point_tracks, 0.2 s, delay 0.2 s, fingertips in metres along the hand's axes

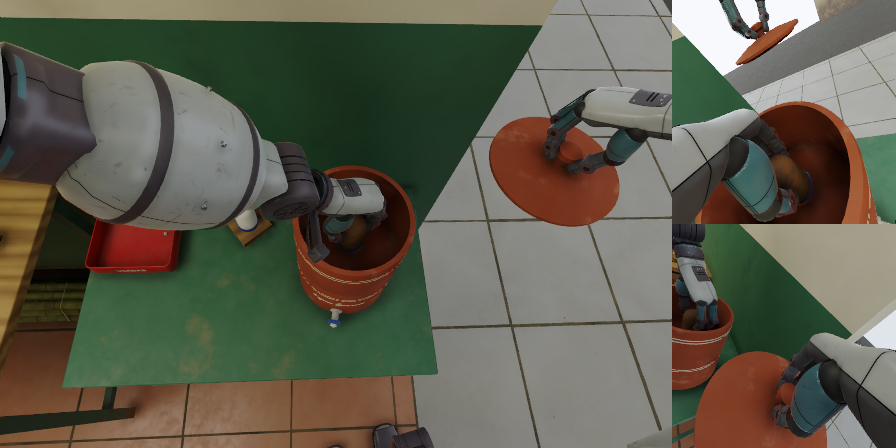R 382 -113 618, -8 37 92, -65 -72 24, 18, tips 21 37 153, 30 78 154, 5 74 154. L 32 7 716, -4 43 90, -87 43 -24, 43, tips 21 -24 153, 30 -89 155, 5 -86 154. Camera 925, 4 -42 -91
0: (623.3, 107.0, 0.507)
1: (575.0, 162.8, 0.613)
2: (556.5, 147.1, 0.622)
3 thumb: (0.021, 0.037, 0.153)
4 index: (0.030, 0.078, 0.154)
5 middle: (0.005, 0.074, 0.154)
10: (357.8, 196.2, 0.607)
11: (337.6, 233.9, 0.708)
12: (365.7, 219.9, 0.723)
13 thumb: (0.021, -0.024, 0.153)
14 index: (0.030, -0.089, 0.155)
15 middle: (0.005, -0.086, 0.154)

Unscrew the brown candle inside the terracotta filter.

0: (624.1, 105.7, 0.503)
1: (571.9, 159.0, 0.611)
2: (560.4, 149.2, 0.617)
3 thumb: (0.021, 0.051, 0.150)
4 index: (0.029, 0.067, 0.151)
5 middle: (0.006, 0.070, 0.152)
10: (357.9, 197.6, 0.606)
11: (341.2, 234.0, 0.708)
12: (361.4, 221.4, 0.722)
13 thumb: (0.026, -0.056, 0.145)
14 index: (0.030, -0.067, 0.149)
15 middle: (0.007, -0.075, 0.150)
